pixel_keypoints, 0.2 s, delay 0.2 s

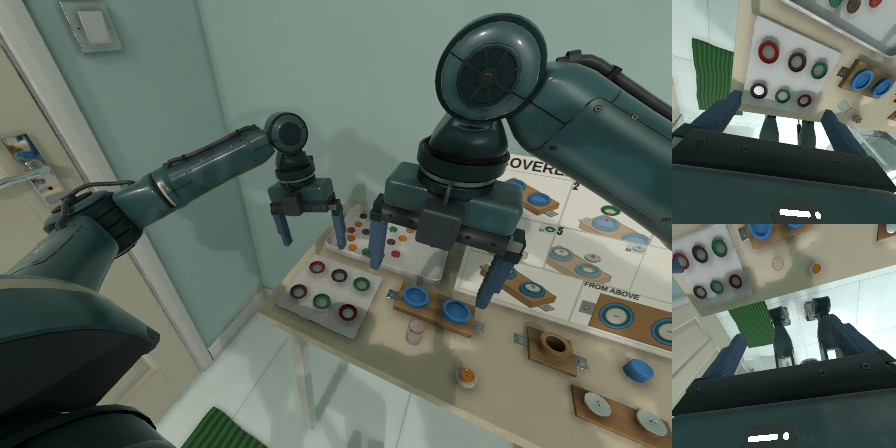R 104 58 319, 0 80 60, 88 28 -38, 110. L -45 32 549, 18 87 46, 92 2 -40, 110. Base. Camera 488, 0 -80 -60

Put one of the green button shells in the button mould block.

R616435499 L514449484548542506487520504 B500500500
